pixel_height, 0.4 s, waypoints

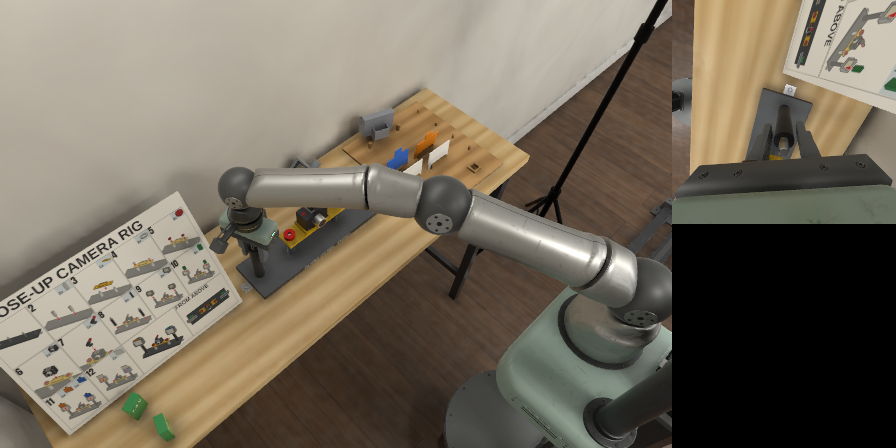R -169 952 599, 1 100 1, -91 0 42, 33. Base. Camera 1060, 1 82 58, 100 -1 0

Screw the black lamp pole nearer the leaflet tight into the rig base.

R254251108500397500500 B500500500
